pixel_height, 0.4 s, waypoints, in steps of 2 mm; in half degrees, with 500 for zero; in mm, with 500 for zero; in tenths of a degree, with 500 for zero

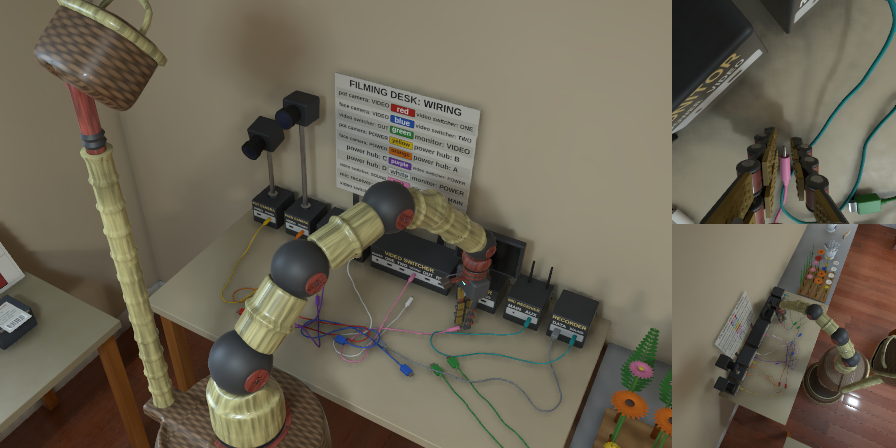R 342 1381 1285, -3 100 -1, 34 0 -94, 15. Base. Camera 2271, -1 63 78, 100 1 0

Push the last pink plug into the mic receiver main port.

R457323441500500499500 B500500500
